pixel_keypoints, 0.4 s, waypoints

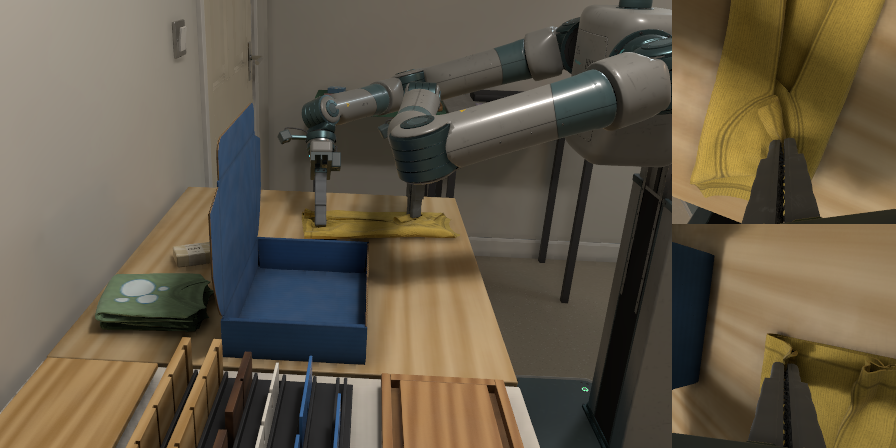R -34 -6 1427, 0 96 -26, -5 26 96, 3. L 179 -29 1491, -2 93 37, -49 -33 81, 4. Base. Camera 557, 3 -93 -37

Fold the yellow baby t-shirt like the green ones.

R484417500484491496483497504 L580405501571476503580483498 B500500500
